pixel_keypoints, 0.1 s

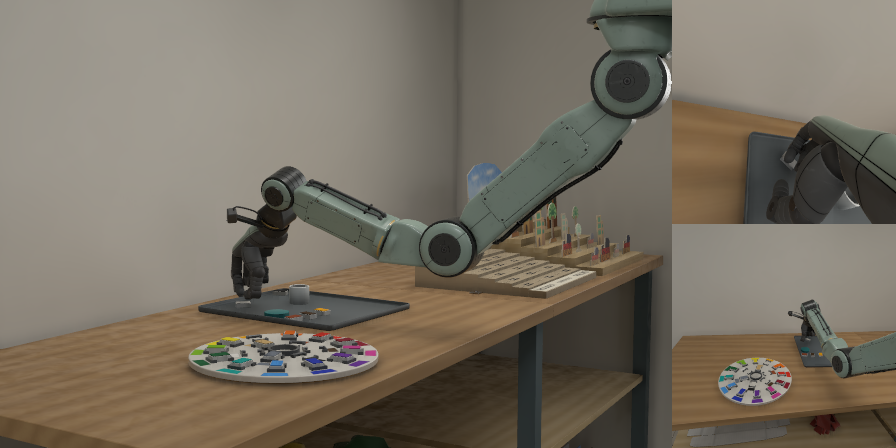R -182 151 1941, -8 100 5, -39 -8 92, 17, tips 22 31 129, 23 81 131, 8 53 90, -13 48 80. Base. Camera 364, 0 -100 -10

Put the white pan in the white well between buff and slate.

R415522513411611512407606515t500500500i500500500m500500500r500500500 B500500500
